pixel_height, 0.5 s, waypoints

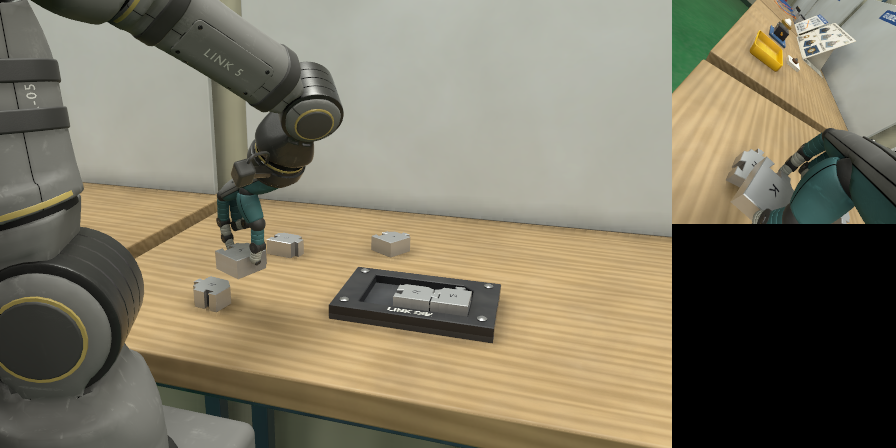R -115 259 693, -2 100 1, -69 -2 72, 25, tips 13 13 105, 12 64 105, 5 37 53. Base. Camera 341, 0 31 95, 100 0 0

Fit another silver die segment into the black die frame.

R347248082498596501484t501515497i502485497m500500500 B500500500
